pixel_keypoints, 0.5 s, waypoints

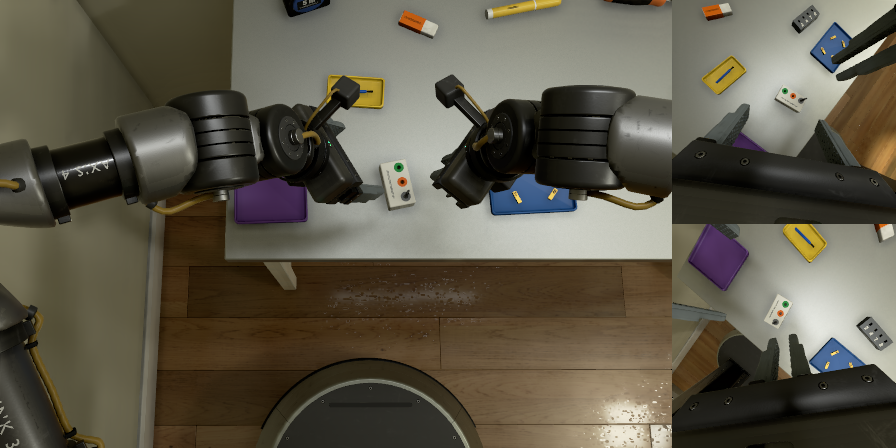R 142 -70 812, -24 7 97, 58 -79 20, 16. L 24 -83 818, 48 -2 88, 49 84 -25, 92. Camera 931, 1 -20 -98

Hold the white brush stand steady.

R622421578573459564581423563 L486415598549485578532373568
